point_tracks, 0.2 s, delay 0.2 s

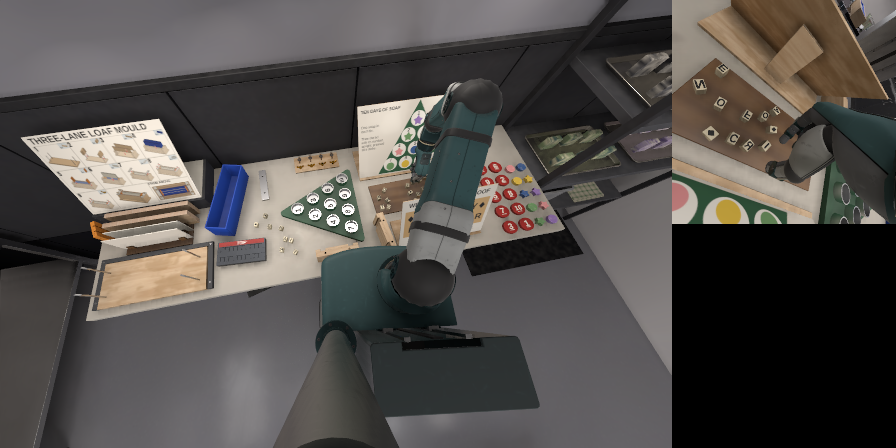R 325 -211 951, -14 14 98, -3 99 -15, 20, tips 15 22 124, 15 72 126, 6 43 74. Base. Head -3 68. Camera 893, 0 -37 -93
0: (426.8, 161.7, 0.833)
1: (411.4, 168.8, 0.954)
2: (411.6, 177.9, 0.948)
3: (0.015, 0.022, 0.124)
4: (0.015, 0.072, 0.126)
5: (0.006, 0.043, 0.074)
base: (0.000, 0.000, 0.000)
head: (-0.046, 1.187)

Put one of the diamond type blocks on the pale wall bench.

0: (442.7, 159.1, 0.854)
1: (425.9, 165.6, 0.974)
2: (425.6, 174.5, 0.969)
3: (0.015, 0.023, 0.124)
4: (0.016, 0.072, 0.126)
5: (0.006, 0.044, 0.074)
